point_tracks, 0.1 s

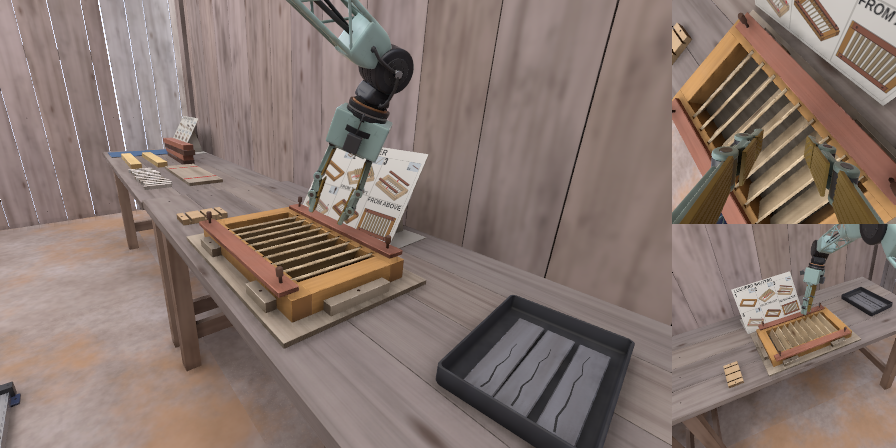R -16 -40 840, -34 80 50, 91 41 -4, 64. Camera 388, 3 -94 -34
0: (345.5, 163.9, 0.780)
1: (313.0, 199.9, 0.842)
2: (344.0, 213.9, 0.838)

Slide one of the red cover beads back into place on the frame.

0: (344.4, 161.5, 0.801)
1: (313.8, 200.2, 0.854)
2: (345.7, 210.3, 0.859)
